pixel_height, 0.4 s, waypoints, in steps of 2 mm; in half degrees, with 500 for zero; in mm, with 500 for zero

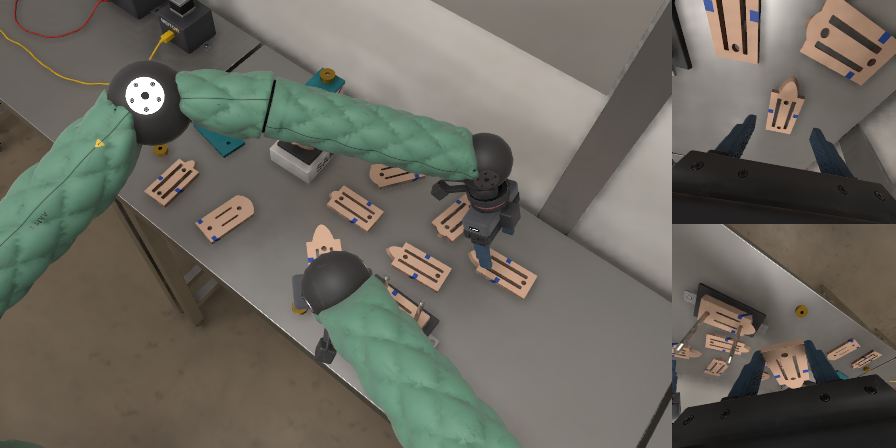R 3 857 363, -4 93 37, -99 0 -11, 55. L 303 942 489, 30 93 -22, 58 0 81, 75. Camera 1879, 1 87 49, 100 -2 0

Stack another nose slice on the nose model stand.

R366308523500431500490 L496245465500500500500
